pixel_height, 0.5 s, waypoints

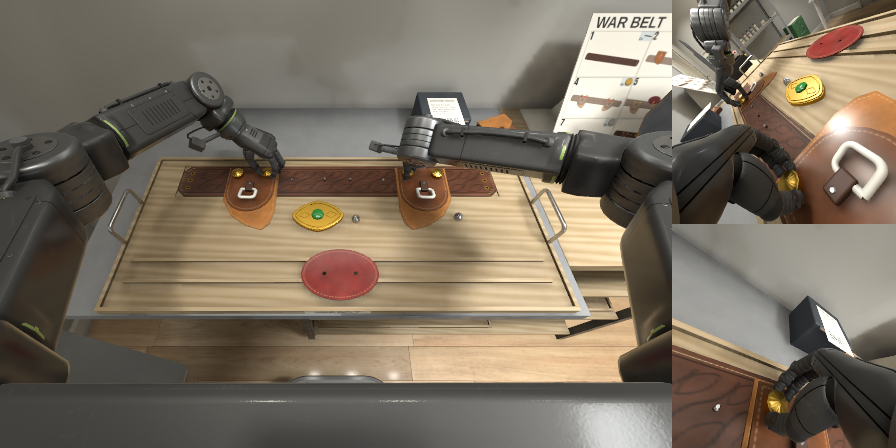R 170 520 466, 0 100 0, 41 0 91, 20, tips 13 24 104, 20 57 105, 5 56 105, -8 36 47, -18 35 43. L -161 520 466, 1 100 -1, -99 1 15, 19, tips 13 -22 104, 20 -53 105, 5 -55 105, -9 -36 47, -18 -35 43. Base. Head 0 58. Camera 552, 0 85 53, 100 0 0

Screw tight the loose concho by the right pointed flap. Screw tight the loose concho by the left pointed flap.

R408169036497445501509t500494500i500505500m500506500r500499500l501499501 L266169036506446500509t500506500i500494500m500494500r500500500l501501500 B500500499
